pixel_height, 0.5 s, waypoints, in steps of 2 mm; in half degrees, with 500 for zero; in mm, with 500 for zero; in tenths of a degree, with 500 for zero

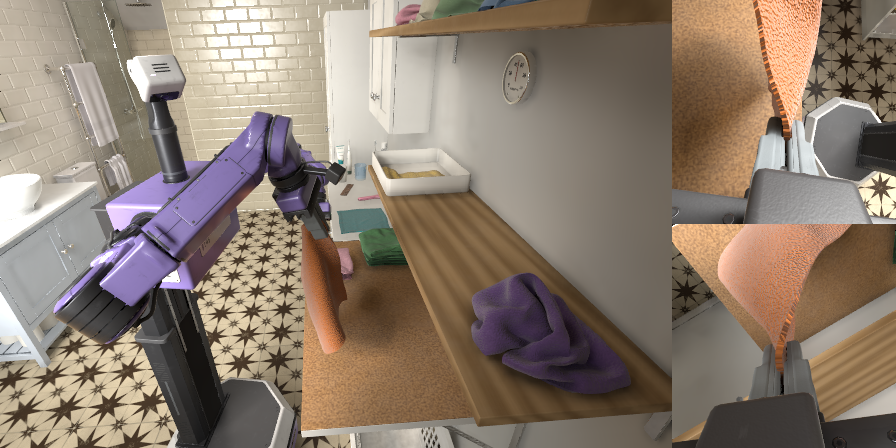R -42 329 592, 32 92 22, 17 -28 95, 7. L -81 546 898, -1 82 -57, -100 4 7, 6. Base. Camera 1647, -2 47 88, 100 3 0

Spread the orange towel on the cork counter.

R319246643506543511497 L315231563519494495497 B501500500
